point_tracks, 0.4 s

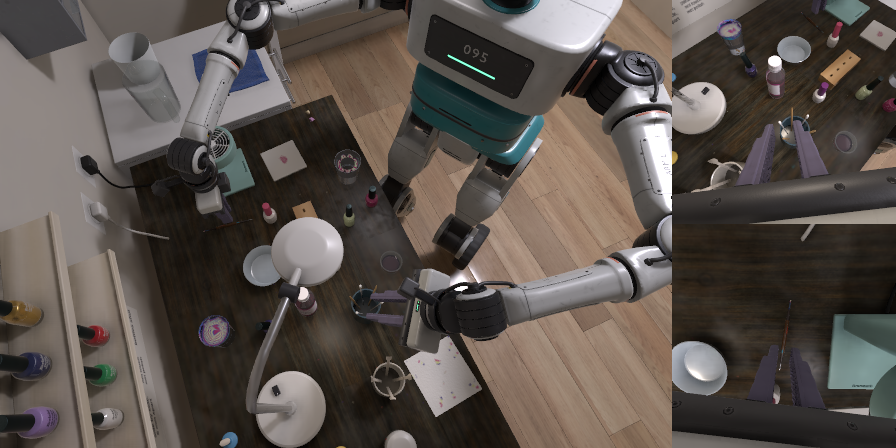R -272 -25 1035, 4 40 91, -25 -88 40, 18. L 79 163 815, -48 14 86, 25 -92 29, 27. Base. Camera 994, -4 -40 -91
0: (209.8, 189.8, 0.926)
1: (226.2, 219.6, 1.028)
2: (223.9, 206.2, 1.043)
10: (415.7, 308.7, 0.712)
11: (378.3, 294.8, 0.822)
12: (373.0, 318.7, 0.808)
base: (0.000, 0.000, 0.000)

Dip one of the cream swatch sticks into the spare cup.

0: (209.8, 189.9, 0.925)
1: (226.2, 219.6, 1.028)
2: (223.9, 206.2, 1.043)
10: (428.2, 356.5, 0.676)
11: (387.0, 349.9, 0.784)
12: (389.5, 376.8, 0.766)
